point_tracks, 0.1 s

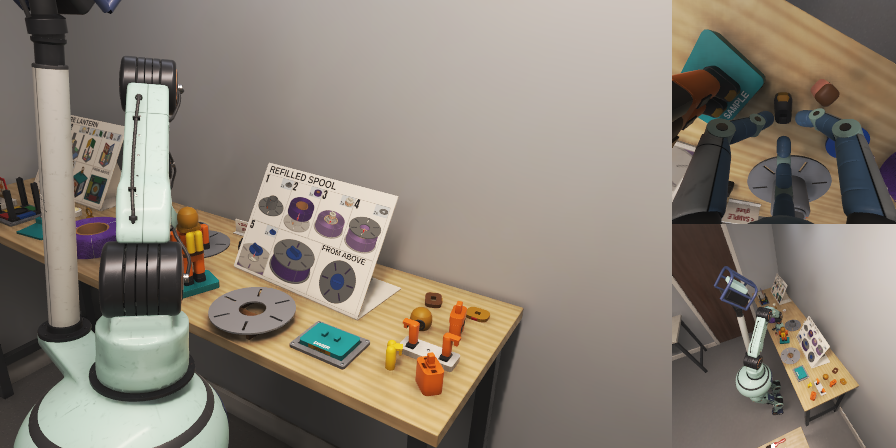R -443 90 1428, -1 92 40, -76 -27 60, 30, tips 0 -22 147, 20 12 146, -20 11 146. Base. Camera 1550, 1 -92 -39
0: (159.7, 215.0, 1.381)
1: (170.7, 260.4, 1.414)
2: (159.8, 254.6, 1.443)
3: (0.000, -0.022, 0.147)
4: (0.020, 0.012, 0.146)
5: (-0.020, 0.011, 0.146)
base: (0.000, 0.000, 0.000)

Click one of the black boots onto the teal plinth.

0: (160.3, 220.5, 1.386)
1: (169.7, 264.8, 1.423)
2: (161.6, 260.5, 1.445)
3: (0.000, -0.019, 0.146)
4: (0.017, 0.010, 0.145)
5: (-0.016, 0.009, 0.145)
